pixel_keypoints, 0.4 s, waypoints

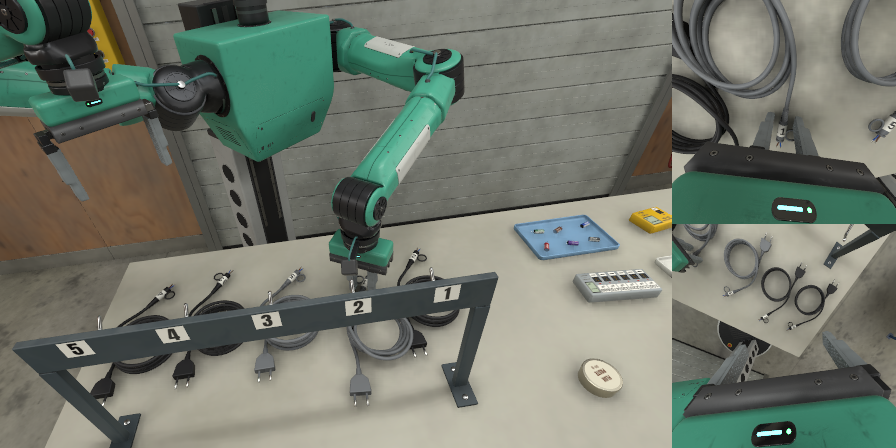R -304 -74 519, 7 78 62, -69 49 -54, 110. L 53 126 727, 7 78 62, -91 -20 36, 28. Camera 568, -7 -78 -62

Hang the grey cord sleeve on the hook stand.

R247296500331396500241452500 L523527504520591496529595510
